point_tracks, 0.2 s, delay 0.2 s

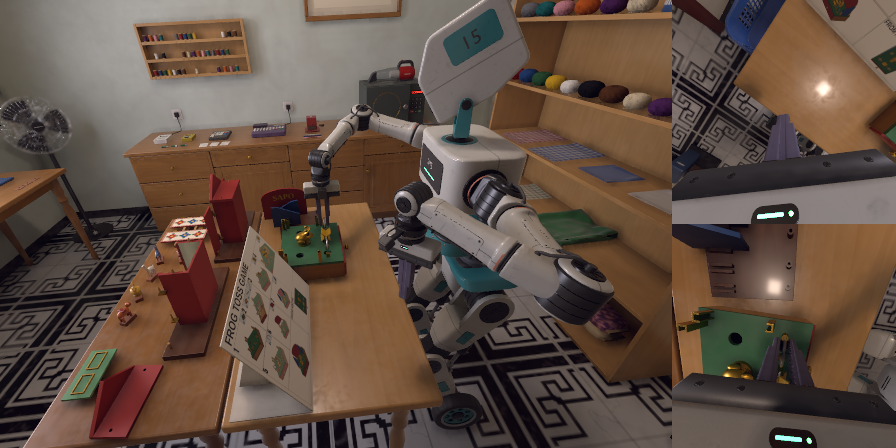R -47 -8 1242, 5 85 53, 99 -9 6, 15. L 169 168 783, 5 85 53, -79 -29 54, 0. Base. Camera 759, -5 -85 -53
0: (320.9, 193.5, 1.178)
1: (318.5, 221.4, 1.241)
2: (327.6, 220.6, 1.243)
10: (407.4, 252.4, 0.719)
11: (400.0, 289.7, 0.788)
12: (407.4, 293.0, 0.777)
base: (0.000, 0.000, 0.000)

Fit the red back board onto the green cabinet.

0: (320.8, 192.1, 1.175)
1: (318.4, 220.2, 1.238)
2: (327.5, 219.4, 1.240)
10: (407.5, 252.4, 0.719)
11: (400.2, 289.7, 0.788)
12: (407.5, 293.0, 0.777)
